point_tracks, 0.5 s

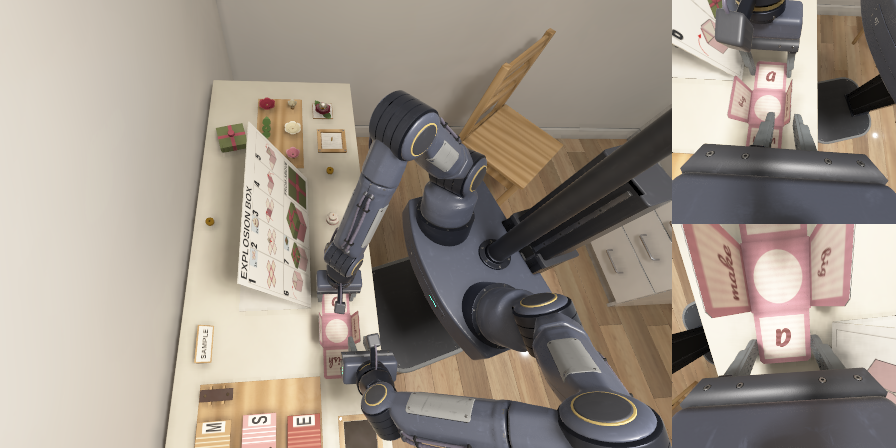R -1 201 919, -8 57 82, -99 0 -10, 75. L 54 281 790, -14 -18 97, 99 2 15, 26. Base. Camera 923, 9 -44 -89
0: (338.7, 276.7, 0.821)
1: (351.7, 295.5, 0.924)
2: (317.5, 296.3, 0.914)
10: (370.0, 372.6, 0.673)
11: (367.0, 341.2, 0.793)
12: (348.0, 341.9, 0.786)
base: (0.000, 0.000, 0.000)

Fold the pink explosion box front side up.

0: (338.7, 276.8, 0.821)
1: (351.2, 295.5, 0.924)
2: (317.9, 296.3, 0.914)
10: (372.9, 357.3, 0.709)
11: (367.4, 330.5, 0.830)
12: (349.5, 330.9, 0.821)
